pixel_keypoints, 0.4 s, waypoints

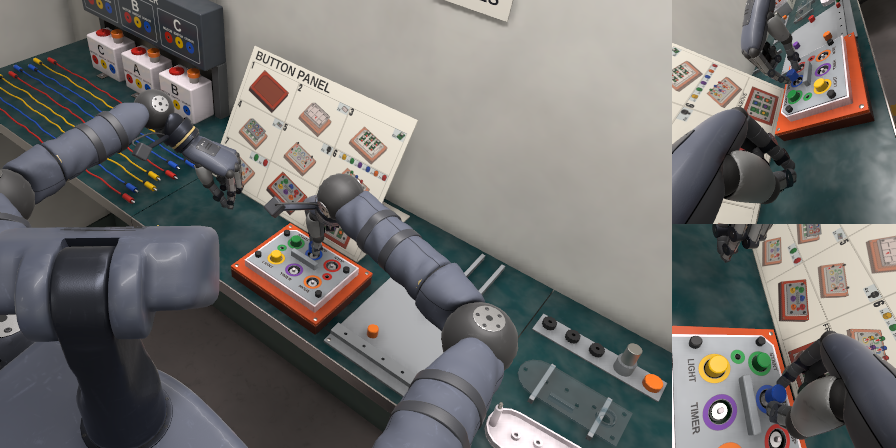R -40 36 1164, -6 75 66, -19 -66 73, 6, tips 15 32 124, 15 63 126, 6 43 68, -10 41 61, -22 40 55. L -216 -43 1226, 11 77 63, -97 -7 25, 0, tips 14 -42 124, 17 -54 126, 6 -43 69, -10 -41 61, -21 -40 55. Camera 1724, 6 -75 -66

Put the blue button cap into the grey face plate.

R482460508479539509478528505t500503499i500497499m500500501r501500500l500500501 L376390500t501496499i500503499m500500501r500500500l500500500
